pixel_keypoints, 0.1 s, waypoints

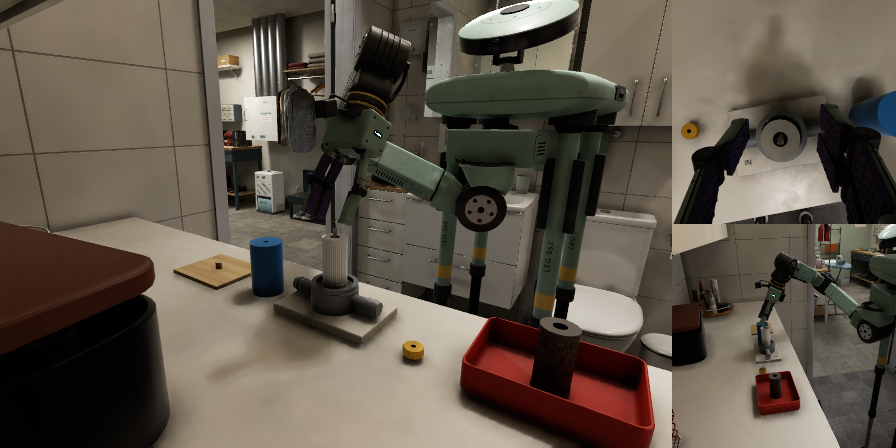R -7 -22 558, -31 95 -5, -69 -19 70, 58. Base. Camera 297, 0 -97 -26

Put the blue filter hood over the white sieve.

R499334520499450504455437535 B500500500
